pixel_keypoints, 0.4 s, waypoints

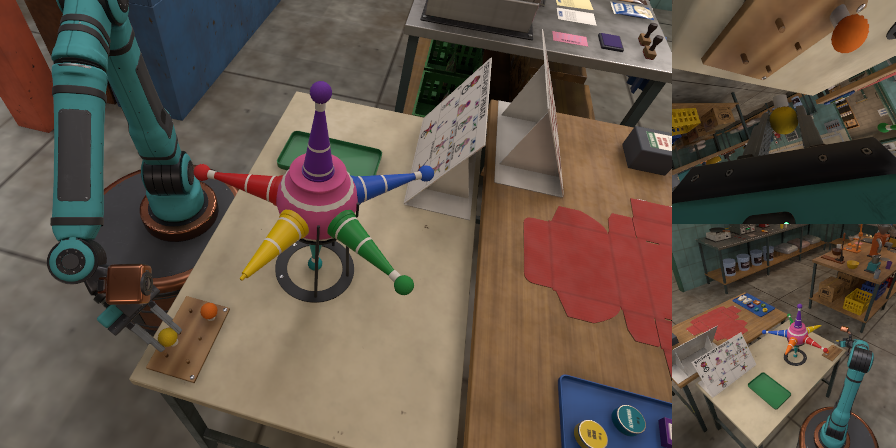R -334 225 867, 70 69 16, 61 -70 37, 34. Base. Camera 928, 6 -64 -77

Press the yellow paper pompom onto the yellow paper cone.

R287614458345658473350645450 B500500500
